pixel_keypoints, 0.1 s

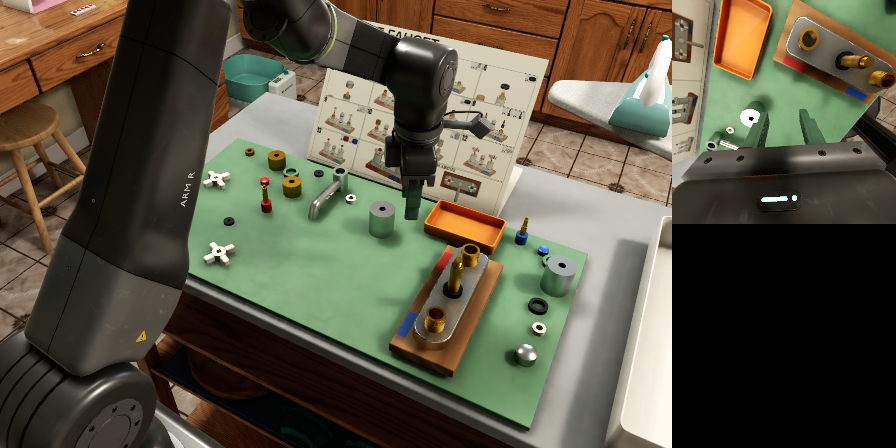R 118 -36 906, 0 74 67, -1 67 -74, 44. Base. Camera 715, 0 -75 -66

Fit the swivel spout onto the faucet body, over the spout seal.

R565357533555433529564468532 B500500500
